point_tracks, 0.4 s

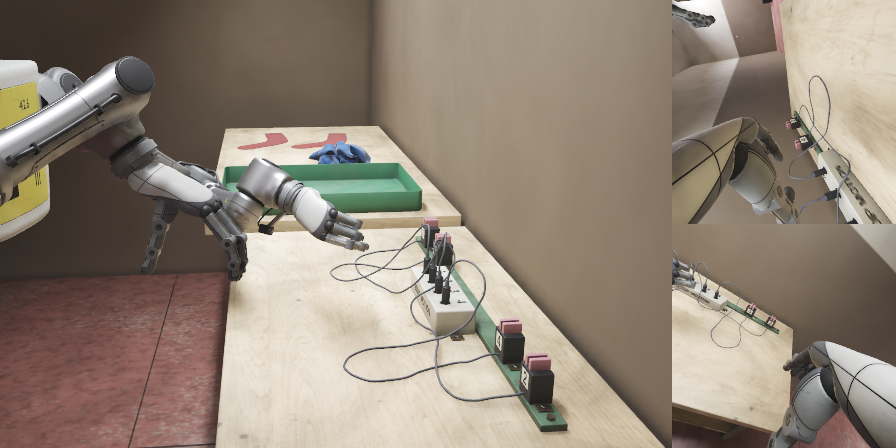R -192 55 1034, 0 96 29, 99 4 -13, 104, tips 9 -10 133, 25 112 135, 7 113 135, -11 113 131. L 52 35 1422, 90 37 25, -16 -26 95, 24, tips 15 -23 122, 17 -79 124, 7 -47 80, -11 -43 71. Base. Camera 599, 0 -96 -29
0: (187.9, 177.1, 1.000)
1: (148.8, 261.5, 1.042)
2: (237.3, 265.7, 1.026)
3: (0.009, -0.010, 0.133)
4: (0.025, 0.112, 0.135)
5: (0.007, 0.113, 0.135)
6: (-0.011, 0.113, 0.131)
10: (304.8, 218.0, 1.392)
11: (360.9, 238.7, 1.443)
12: (365.6, 245.2, 1.401)
13: (0.015, -0.023, 0.122)
14: (0.017, -0.079, 0.124)
15: (0.007, -0.047, 0.080)
16: (-0.011, -0.043, 0.071)
base: (0.000, 0.000, 0.000)

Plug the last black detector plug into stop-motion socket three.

done
